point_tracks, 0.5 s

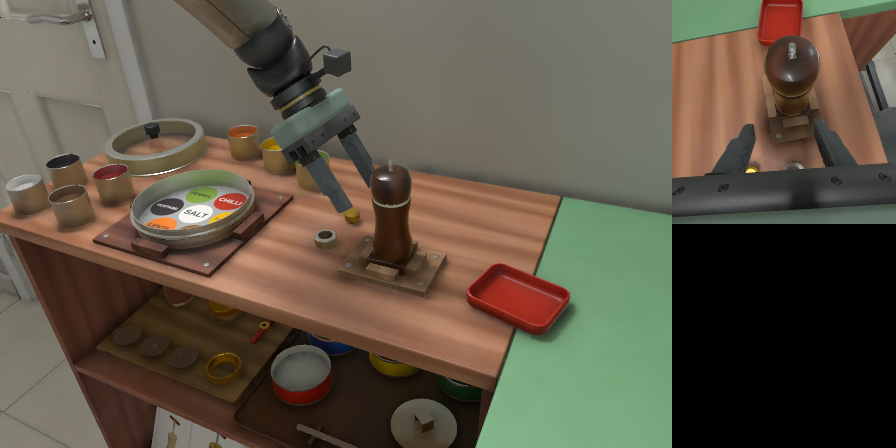R 26 -45 731, 53 83 17, -55 49 -68, 63. Camera 462, -7 -83 -55
0: (305.5, 107.6, 0.710)
1: (371.6, 174.4, 0.759)
2: (338.0, 203.0, 0.703)

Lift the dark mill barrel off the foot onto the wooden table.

0: (327.6, 133.5, 0.710)
1: (402.8, 197.0, 0.733)
2: (362.8, 226.3, 0.683)
